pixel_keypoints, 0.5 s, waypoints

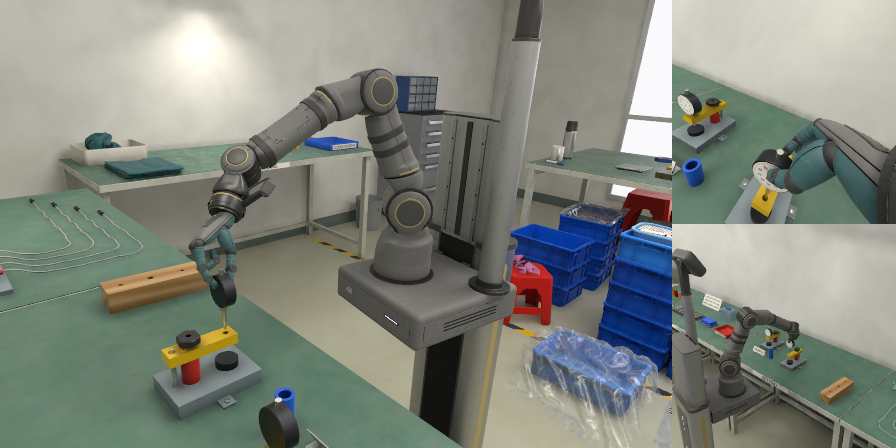R -187 91 765, 30 95 -8, -74 19 -64, 7, tips 13 26 104, 13 53 105, 6 38 53. Base. Camera 1324, 3 -95 -32

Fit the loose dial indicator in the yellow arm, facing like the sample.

R366484506392585503380589509t502514495i502486495m500500500 B500500500
